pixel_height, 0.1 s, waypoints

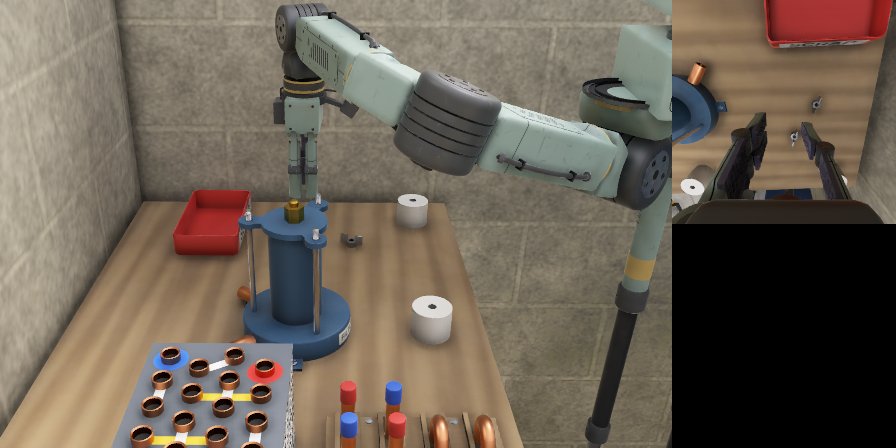R -48 441 1033, 0 100 0, 6 0 100, 44. Base. Camera 568, 0 45 89, 100 0 0

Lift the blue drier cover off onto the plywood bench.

R303162177500503499500 B500500500
